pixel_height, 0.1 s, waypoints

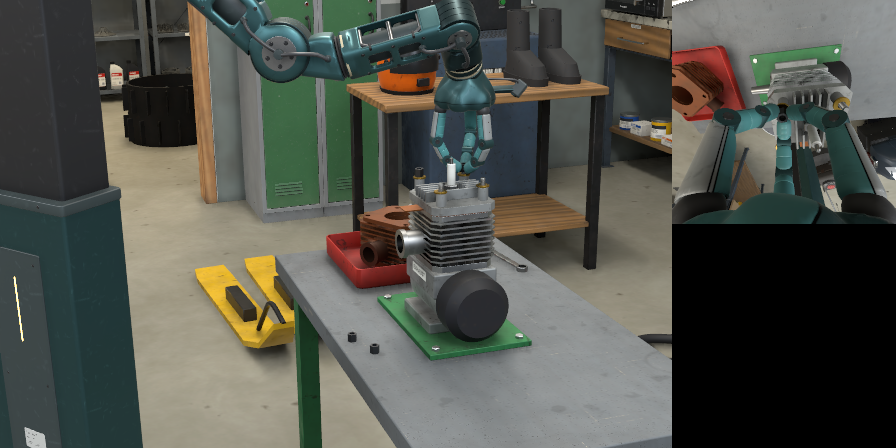R 196 405 1609, -1 100 -1, -35 -1 -94, 9, tips 0 -15 151, 11 6 150, -10 6 150. Base. Camera 664, -1 30 95, 100 3 0

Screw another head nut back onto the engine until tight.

R463163260500574498491t500501499i499499499m501500499 B500500500
